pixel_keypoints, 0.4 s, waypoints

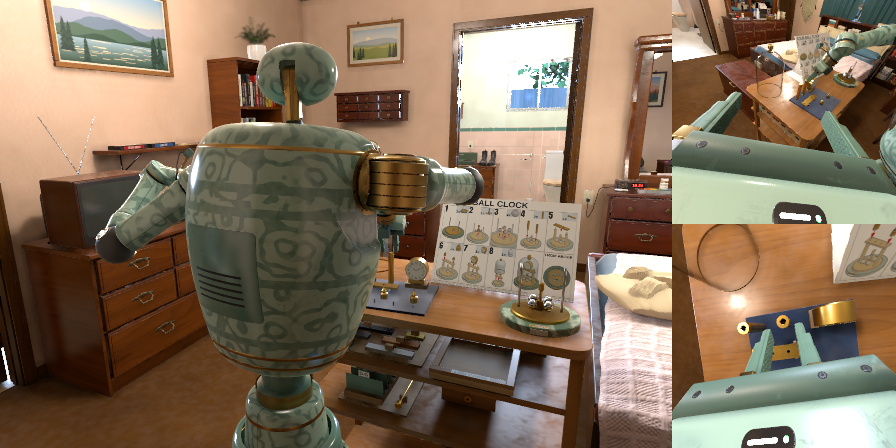R 170 75 1428, 17 77 61, 94 5 -33, 31. L -333 -107 1397, 93 16 33, 27 32 -91, 110. Base. Camera 537, -2 -97 -23

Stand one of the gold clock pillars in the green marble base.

R550511525 L352436500 B500500500
